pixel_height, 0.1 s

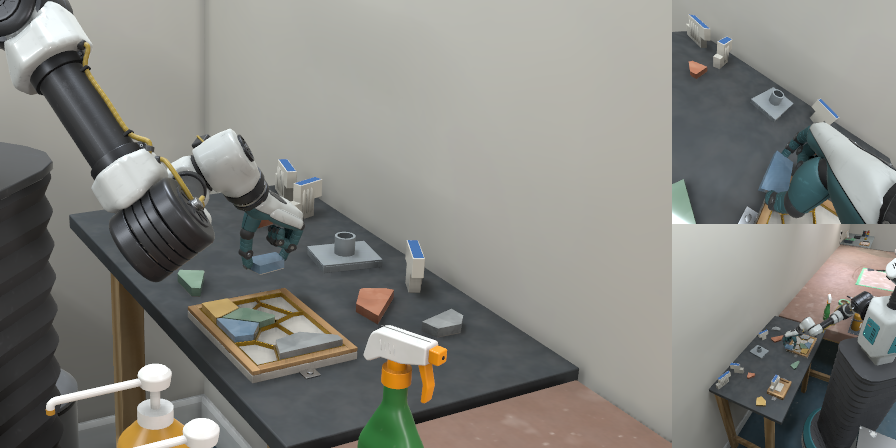R -78 690 1633, -10 99 14, 83 0 56, 33, tips 15 12 125, 15 76 125, 6 45 64, -10 42 57, -22 41 52. Camera 764, 2 36 93, 100 -4 0

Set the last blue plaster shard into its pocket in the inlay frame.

R268262074499535499485t500508500i501492499m500500500r500499500l500500500
